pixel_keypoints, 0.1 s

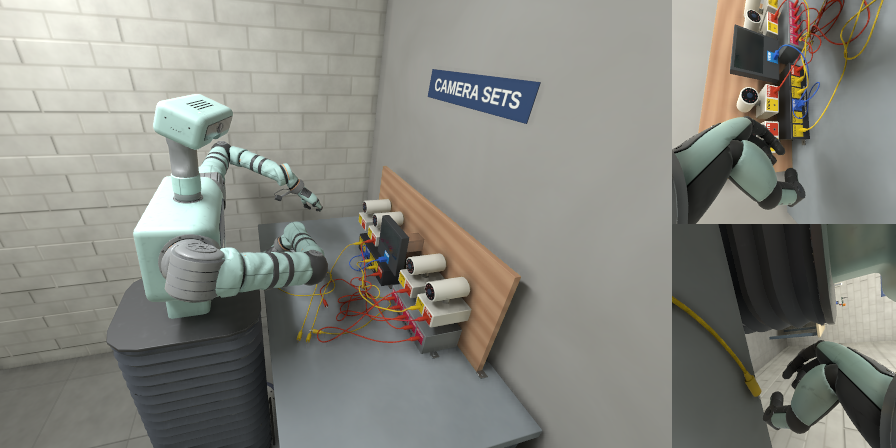R -269 163 1199, -27 55 79, -88 19 -44, 11, tips 14 22 91, 15 56 92, 5 36 62. L -92 -59 1308, 16 56 81, -91 -24 34, 12, tips 14 -22 90, 14 -57 91, 5 -36 63. Base. Camera 779, 5 -87 -48

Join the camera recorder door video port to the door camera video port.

R434542506431564503426566506t501501500i500500500m500501499 L470450499474476500481479500t500500500i500500500m500500499 B500500500
